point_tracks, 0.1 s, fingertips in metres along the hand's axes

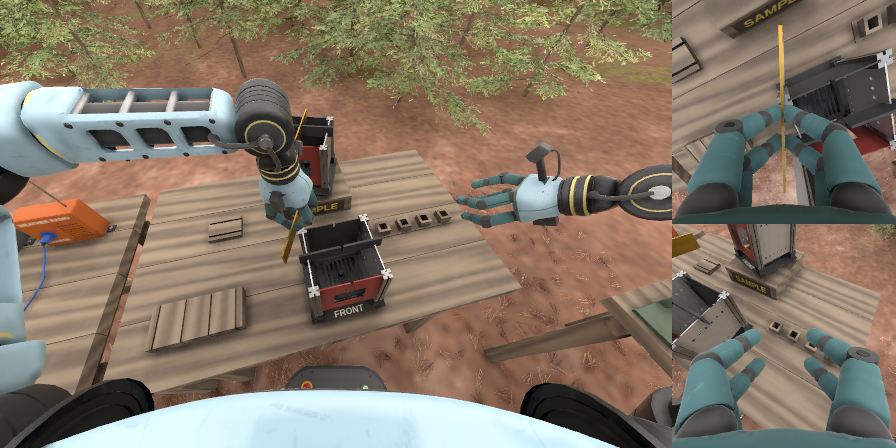R 283 -50 462, -53 -5 84, 71 -56 42, 46, tips 19 -31 131, 19 31 131, -19 31 131, -19 -30 131. L -82 -13 459, 2 51 86, 98 15 -11, 0, tips 19 5 130, 19 -8 130, -19 -6 130, -19 6 130. Base. Camera 596, 0 -60 -80
0: (551.0, 196.1, 0.360)
1: (465.0, 207.5, 0.448)
2: (479.6, 190.9, 0.475)
3 thumb: (0.019, -0.031, 0.131)
4 index: (0.019, 0.031, 0.131)
5 middle: (-0.019, 0.031, 0.131)
6 ring: (-0.019, -0.030, 0.131)
10: (282.0, 176.6, 0.356)
11: (299.6, 217.6, 0.458)
12: (290.2, 216.2, 0.460)
13 thumb: (0.019, 0.005, 0.130)
14 index: (0.019, -0.008, 0.130)
15 middle: (-0.019, -0.006, 0.130)
16 ring: (-0.019, 0.006, 0.130)
base: (0.000, 0.000, 0.000)

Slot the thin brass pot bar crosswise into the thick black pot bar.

0: (551.2, 196.1, 0.360)
1: (465.0, 207.6, 0.448)
2: (479.8, 190.9, 0.475)
3 thumb: (0.019, -0.032, 0.131)
10: (315.3, 181.1, 0.333)
11: (325.1, 222.2, 0.436)
12: (314.8, 222.6, 0.436)
13 thumb: (0.018, -0.019, 0.113)
14 index: (0.019, 0.029, 0.103)
15 middle: (-0.019, 0.030, 0.102)
16 ring: (-0.019, -0.028, 0.104)
